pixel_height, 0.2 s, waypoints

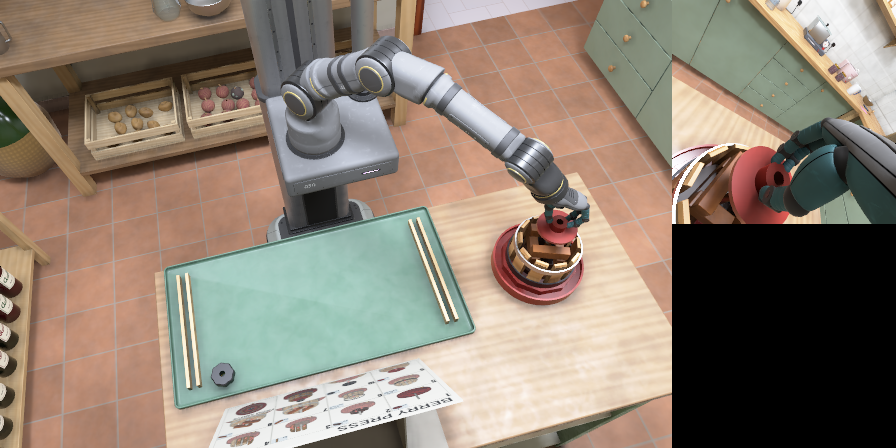R 404 929 559, 1 100 -3, 99 -2 -15, 23, tips 13 20 104, 20 55 105, 5 57 105. Base. Camera 1128, -5 85 52, 100 5 0

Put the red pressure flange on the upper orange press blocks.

R558221192500500500485t501512497i499496499m500492497 B500500500
